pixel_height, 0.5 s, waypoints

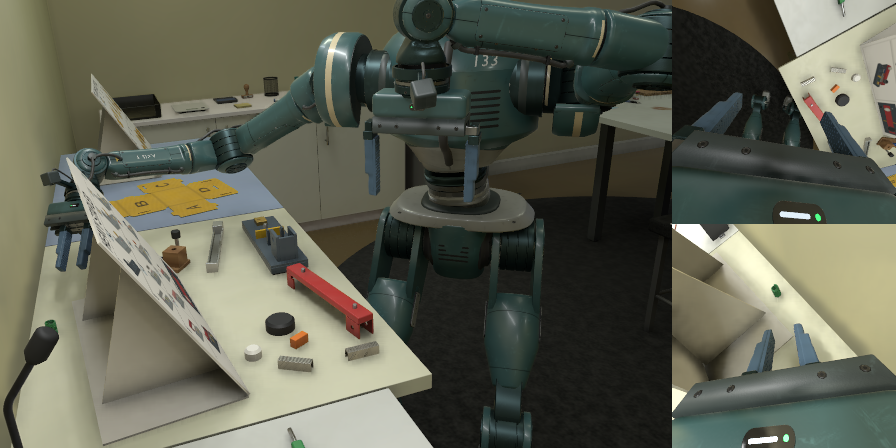R -495 455 999, 3 62 -78, -99 10 5, 28. L 97 249 736, 0 100 0, -94 0 33, 110. Base. Camera 524, -1 37 93, 100 4 0

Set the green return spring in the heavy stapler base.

R050319024478486512500 L420187275 B500500500
